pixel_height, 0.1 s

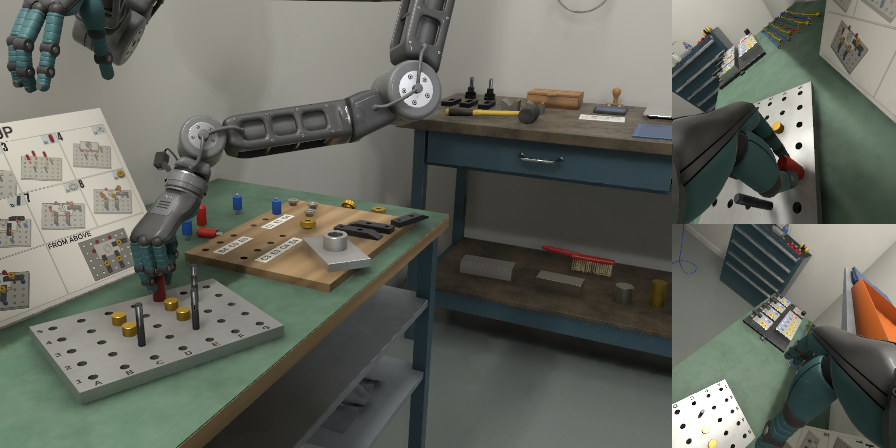R -317 101 850, 0 100 0, -38 0 -93, 96, tips 15 -12 123, 21 106 124, 4 106 125, -13 107 122. L -265 420 961, 1 100 0, 45 0 89, 7, tips 16 -31 124, 15 -60 126, 7 -45 63, -10 -43 56. Base. Camera 471, 0 32 95, 100 -1 0

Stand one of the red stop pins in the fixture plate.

R074074370 L158281050500500500493t501489497i502511496m500500500r500500500
